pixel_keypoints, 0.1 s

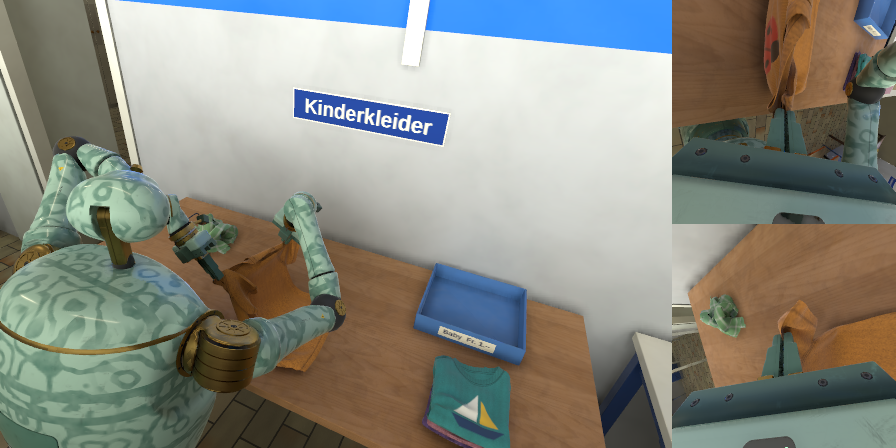R -157 48 1215, -29 44 85, 78 63 -6, 2. L -311 134 1000, 52 80 30, 74 -24 -63, 3. Base. Camera 1665, 6 -86 -51

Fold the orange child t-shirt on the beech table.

R446505524439528521441531521 L345530525372584529370585523 B500500500
